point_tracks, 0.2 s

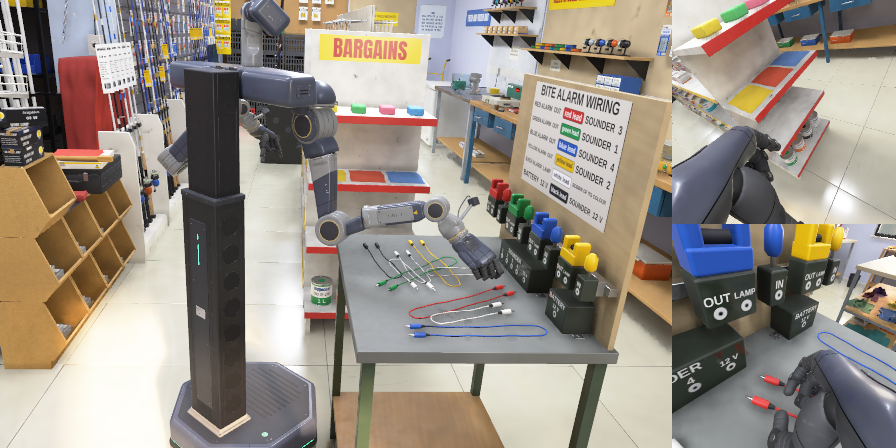R 421 141 1514, 38 75 54, 51 31 -80, 8, tips 18 30 106, 18 64 107, 6 43 75, -10 40 66, -21 39 60. L -249 -259 2143, 18 96 20, -52 26 -81, 72, tips 15 12 123, 15 -106 124, 6 -44 74, -10 -40 66, -21 -39 59. Base. Camera 661, 5 -94 -33
0: (477.6, 242.3, 1.450)
1: (484.3, 272.4, 1.526)
2: (491.9, 276.4, 1.503)
3: (0.018, 0.030, 0.106)
4: (0.018, 0.064, 0.107)
5: (0.006, 0.043, 0.075)
6: (-0.010, 0.040, 0.066)
7: (-0.021, 0.039, 0.060)
10: (264.8, 125.8, 2.120)
11: (263.6, 158.5, 2.106)
12: (278.1, 154.7, 2.181)
13: (0.015, 0.012, 0.123)
14: (0.015, -0.106, 0.124)
15: (0.006, -0.044, 0.074)
16: (-0.010, -0.040, 0.066)
17: (-0.021, -0.039, 0.059)
base: (0.000, 0.000, 0.000)

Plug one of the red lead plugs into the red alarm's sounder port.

0: (479.6, 244.6, 1.442)
1: (487.0, 274.8, 1.517)
2: (494.4, 278.9, 1.494)
3: (0.017, 0.030, 0.106)
14: (0.016, -0.106, 0.124)
17: (-0.022, -0.038, 0.060)
